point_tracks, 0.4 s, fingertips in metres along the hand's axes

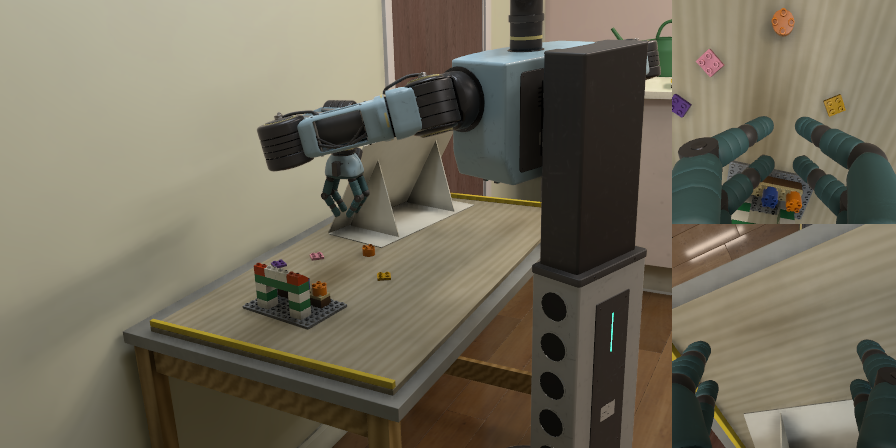R 449 -135 1954, 7 94 32, -80 25 -55, 112, tips 19 -66 131, 19 66 131, -19 66 131, -19 -66 131. L 25 -35 1754, 6 94 32, 90 9 -43, 16, tips 18 16 131, 19 -16 131, -19 -16 131, -19 16 131. Base. Camera 1465, -7 -94 -32
0: (508.5, 125.1, 1.915)
1: (525.0, 165.6, 1.990)
2: (490.9, 176.2, 1.917)
3 thumb: (0.019, -0.066, 0.131)
4 index: (0.019, 0.066, 0.131)
5 middle: (-0.019, 0.066, 0.131)
6 ring: (-0.019, -0.066, 0.131)
10: (342.5, 157.8, 1.715)
11: (352.7, 208.6, 1.746)
12: (338.6, 207.4, 1.762)
13 thumb: (0.018, 0.016, 0.131)
14 index: (0.019, -0.016, 0.131)
15 middle: (-0.019, -0.016, 0.131)
16 ring: (-0.019, 0.016, 0.131)
base: (0.000, 0.000, 0.000)

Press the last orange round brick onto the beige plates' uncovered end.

0: (508.4, 125.2, 1.915)
1: (524.9, 165.6, 1.990)
2: (490.9, 176.2, 1.918)
10: (350.1, 162.8, 1.771)
11: (358.5, 212.7, 1.797)
12: (347.6, 210.1, 1.822)
15 middle: (-0.019, -0.016, 0.130)
16 ring: (-0.019, 0.016, 0.130)
